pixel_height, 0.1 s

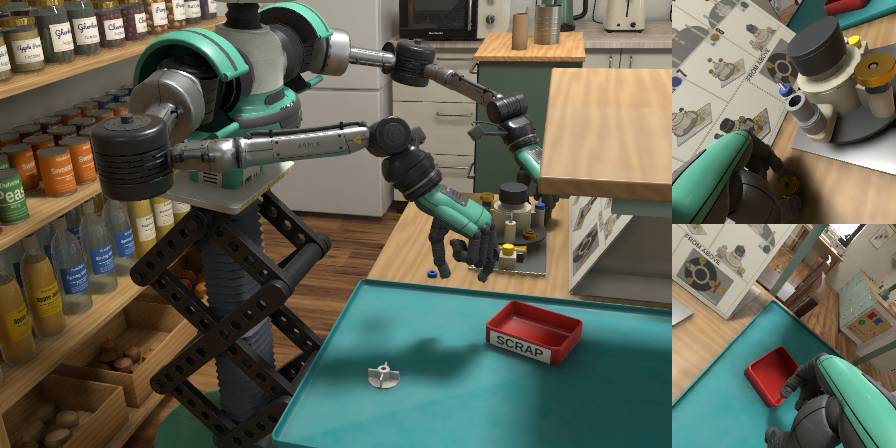R 160 456 876, 0 100 -1, 96 0 -29, 22, tips 15 21 124, 15 73 125, 6 43 74, -10 40 66, -21 39 60. L 369 543 1265, 0 100 0, -54 0 84, 11, tips 16 -29 124, 15 -65 125, 7 -45 62, -10 -43 56, -22 -42 51. Base. Camera 558, -2 39 92, 100 5 0

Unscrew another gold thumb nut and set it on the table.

R463270102500500500499t500500500i500500500m500501500r500500500l500500500 L535215014500499500503t500503500i500499500m500500500r500501500l500500500 B500500500
